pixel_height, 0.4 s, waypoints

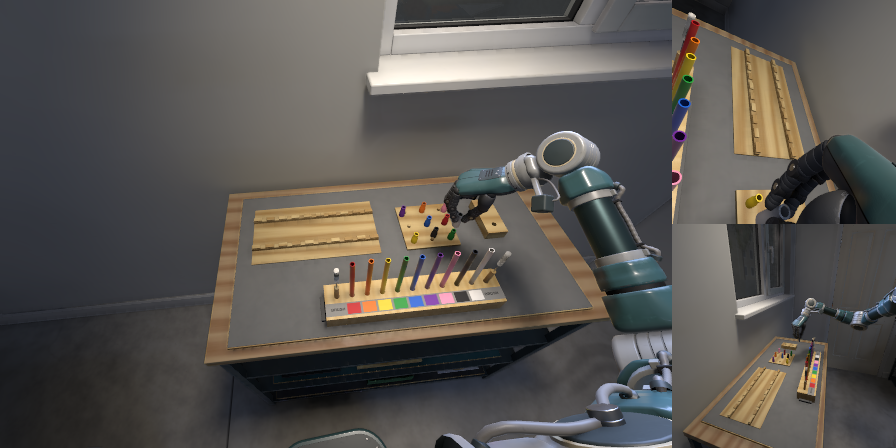R 274 516 422, -2 100 0, -90 -2 44, 4, tips 15 37 124, 24 55 125, 6 57 125, -10 42 56, -22 42 51. Base. Head -10 52. Camera 716, 0 79 61, 100 0 0

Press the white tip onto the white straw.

R493228240499507502496t501512496i499495498m499494497r500500500l501500500 B500500500
